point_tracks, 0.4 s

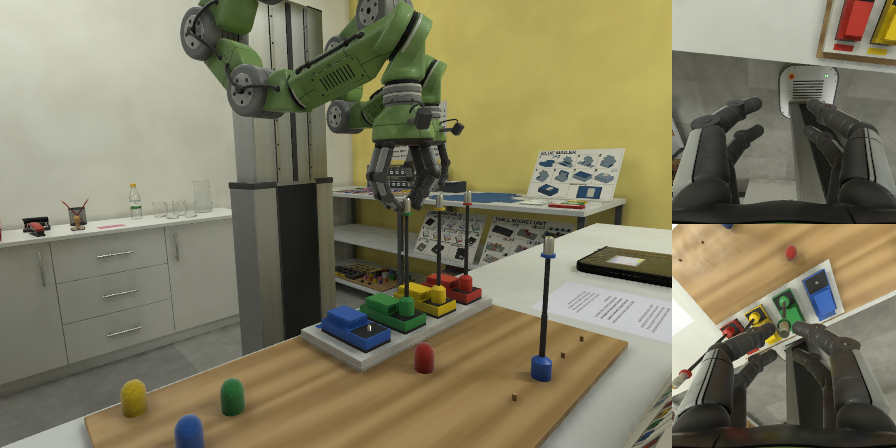R 108 -37 633, 3 99 17, -97 7 -22, 17, tips 18 -16 147, 18 17 147, -18 17 147, -18 -16 147. L 227 -104 965, 3 99 17, -72 14 -68, 49, tips 18 33 147, 18 -32 147, -18 -32 147, -18 32 147. Base. Camera 1057, -3 -99 -17
0: (401.3, 124.2, 0.614)
1: (412.4, 199.4, 0.638)
2: (390.8, 200.7, 0.629)
3: (0.018, -0.016, 0.147)
4: (0.018, 0.017, 0.147)
5: (-0.018, 0.017, 0.147)
6: (-0.018, -0.016, 0.147)
10: (426.8, 131.4, 0.945)
11: (418.6, 181.9, 0.941)
12: (434.1, 180.1, 0.989)
13: (0.018, 0.033, 0.147)
14: (0.018, -0.032, 0.147)
15: (-0.018, -0.032, 0.147)
16: (-0.018, 0.032, 0.147)
base: (0.000, 0.000, 0.000)

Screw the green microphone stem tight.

0: (394.2, 123.9, 0.603)
1: (397.7, 199.7, 0.640)
2: (392.1, 202.4, 0.606)
4: (0.018, 0.016, 0.146)
5: (-0.018, 0.016, 0.147)
6: (-0.018, -0.017, 0.146)
10: (426.8, 131.4, 0.945)
11: (418.5, 182.0, 0.941)
12: (434.2, 180.1, 0.989)
